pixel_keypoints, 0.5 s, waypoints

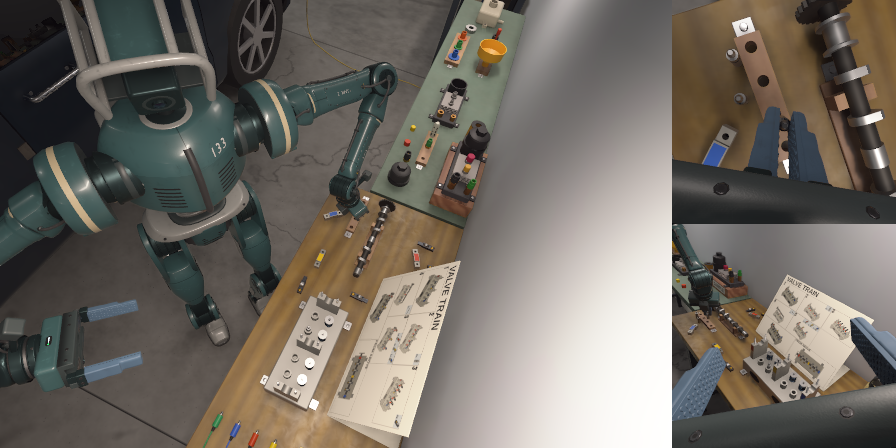R -336 176 626, 89 -17 41, 44 52 -73, 110. L 70 -40 1238, 25 29 92, 57 73 -38, 10. Base. Camera 1903, 9 -53 -84

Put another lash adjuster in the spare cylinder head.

R208692500 L514501347522536353521527353 B500500500
